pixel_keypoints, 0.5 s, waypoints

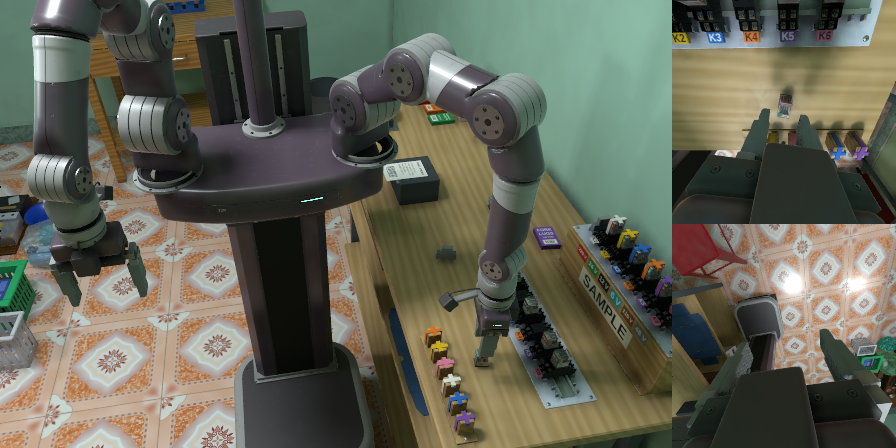R -363 107 912, 3 76 65, -99 13 -10, 94. L 292 230 1120, 3 76 65, -4 65 -76, 39. Base. Camera 985, -3 -76 -65

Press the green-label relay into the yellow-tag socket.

R250515500310590500237605500 L654627516 B500500500
